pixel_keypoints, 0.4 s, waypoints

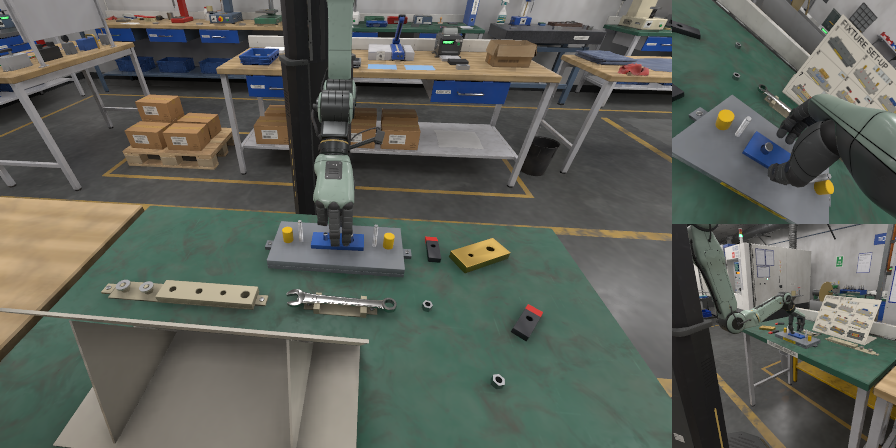R 11 14 703, 0 79 61, -6 61 -79, 47, tips 19 20 149, 31 86 150, 9 87 151, -13 52 68. Base. Camera 1367, 0 -78 -62

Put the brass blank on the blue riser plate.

R567435476554486497565527463t501487500i500518500m500517500r500497511
